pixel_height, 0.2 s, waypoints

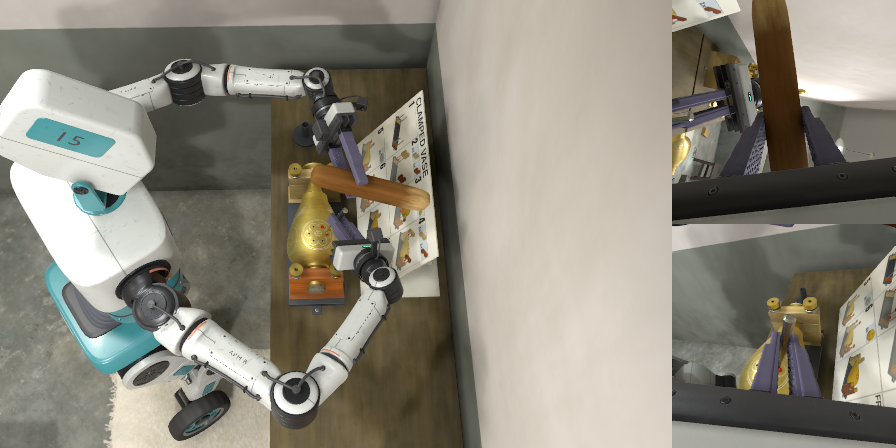R 28 1541 712, -37 49 79, 91 34 21, 11. L 64 1378 716, 31 3 -95, 34 -93 9, 46. Base. Camera 1769, 2 91 41, 100 -2 0

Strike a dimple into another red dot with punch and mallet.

R337219228500500502489 L356186391505493502490 B500500500
